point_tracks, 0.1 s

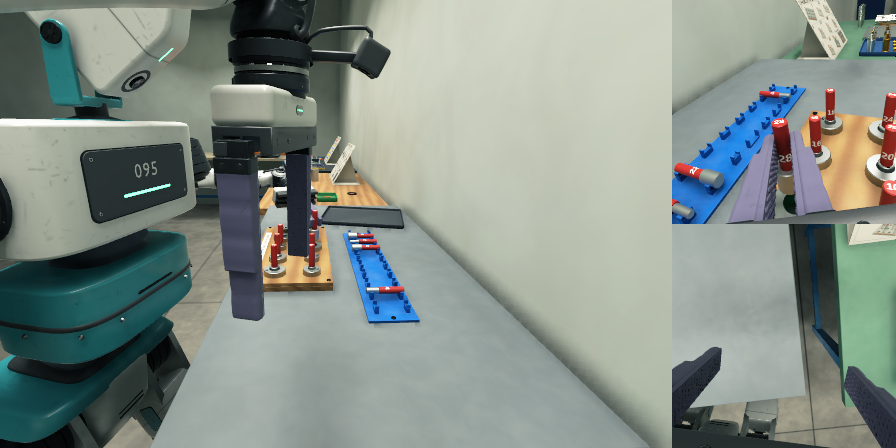R -58 45 338, -2 96 29, -19 28 -94, 128. L -59 -9 937, 47 54 -70, -86 11 -50, 14. Base. Camera 367, 2 -96 -29
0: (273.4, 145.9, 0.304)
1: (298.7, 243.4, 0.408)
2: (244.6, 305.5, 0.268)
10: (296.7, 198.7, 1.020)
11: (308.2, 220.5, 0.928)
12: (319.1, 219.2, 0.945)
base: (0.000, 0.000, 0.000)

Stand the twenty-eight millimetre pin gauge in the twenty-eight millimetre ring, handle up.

0: (273.3, 145.9, 0.303)
1: (298.7, 243.5, 0.407)
2: (244.5, 305.5, 0.268)
10: (294.7, 203.2, 1.031)
11: (306.3, 223.9, 0.937)
12: (315.2, 222.7, 0.951)
